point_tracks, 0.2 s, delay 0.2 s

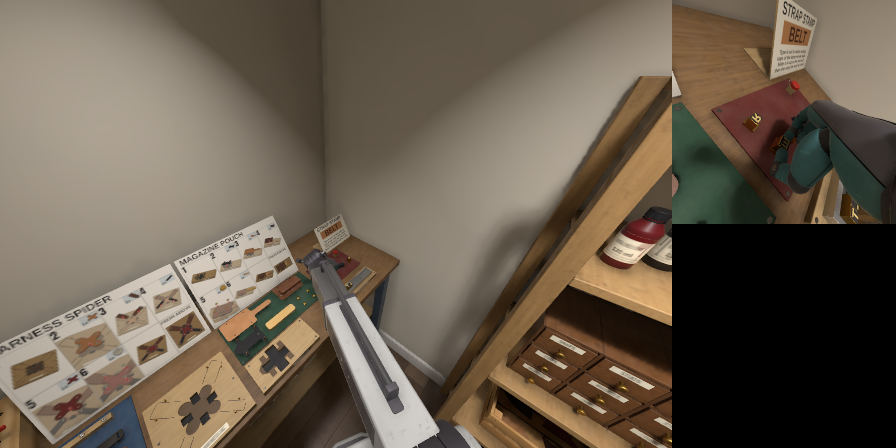R -49 243 1062, 0 83 56, 43 -51 75, 0, tips 18 34 105, 19 60 104, 6 33 78, -8 29 71, -16 30 62. Base. Camera 1628, 0 -83 -56
0: (324.1, 255.4, 0.994)
1: (323.7, 275.7, 1.054)
2: (325.6, 272.9, 1.069)
3: (0.018, 0.034, 0.105)
4: (0.019, 0.060, 0.104)
5: (0.006, 0.033, 0.078)
6: (-0.008, 0.029, 0.071)
7: (-0.016, 0.030, 0.062)
base: (0.000, 0.000, 0.000)

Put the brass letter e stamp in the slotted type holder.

0: (328.7, 250.8, 0.982)
1: (328.5, 271.5, 1.043)
2: (329.8, 268.4, 1.059)
3: (0.019, 0.041, 0.100)
4: (0.021, 0.051, 0.100)
5: (0.007, 0.031, 0.073)
6: (-0.008, 0.028, 0.066)
7: (-0.016, 0.031, 0.059)
